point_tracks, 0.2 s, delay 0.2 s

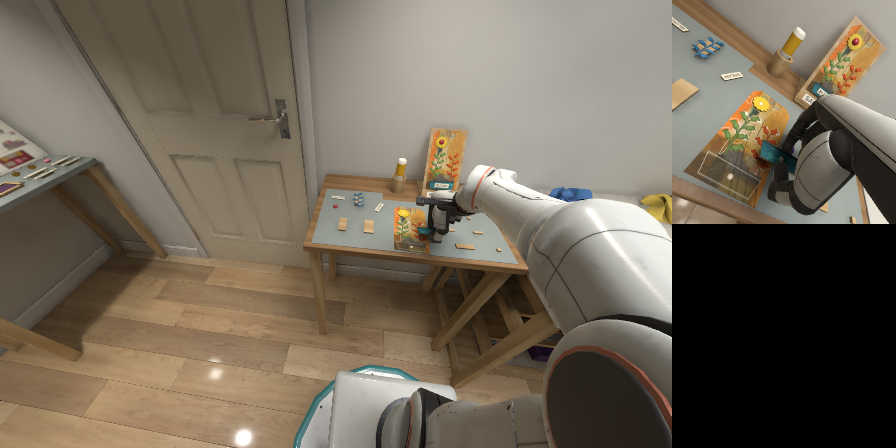R 304 24 714, 1 72 70, 19 -69 70, 11, tips 24 42 155, 25 85 157, 9 63 92, -14 60 82, -31 59 74. Base. Camera 536, 0 -73 -69
0: (442.7, 200.9, 0.630)
1: (431.1, 233.9, 0.703)
2: (430.0, 227.1, 0.725)
3: (0.024, 0.042, 0.155)
4: (0.025, 0.085, 0.157)
5: (0.009, 0.063, 0.092)
6: (-0.014, 0.060, 0.082)
7: (-0.031, 0.059, 0.074)
base: (0.000, 0.000, 0.000)

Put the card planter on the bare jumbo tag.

0: (423.2, 211.2, 0.611)
1: (413.0, 243.0, 0.687)
2: (412.8, 238.3, 0.701)
3: (0.024, 0.046, 0.153)
4: (0.026, 0.082, 0.155)
6: (-0.015, 0.060, 0.082)
7: (-0.030, 0.058, 0.074)
